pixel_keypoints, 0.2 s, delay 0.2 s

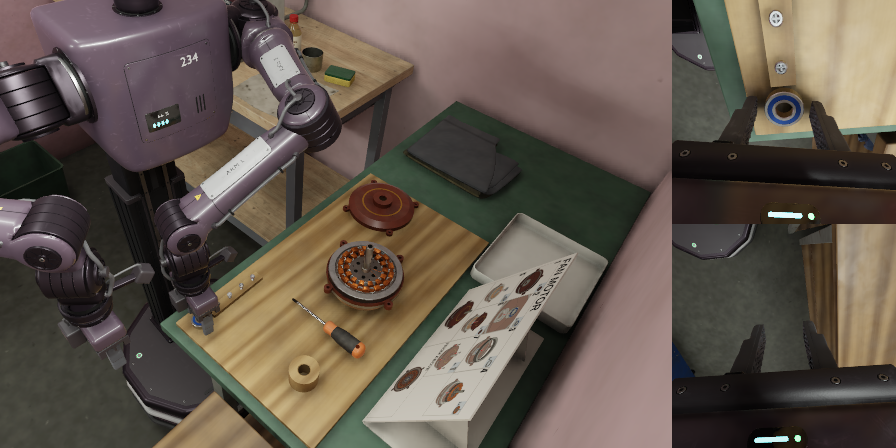R -371 209 801, -8 69 72, 70 55 -45, 39. L -286 198 1025, -8 69 72, 64 59 -50, 55. Base. Camera 924, 8 -69 -72

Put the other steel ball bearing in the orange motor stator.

R255626500267670500285706500 L357588500367644512362633488 B500500500
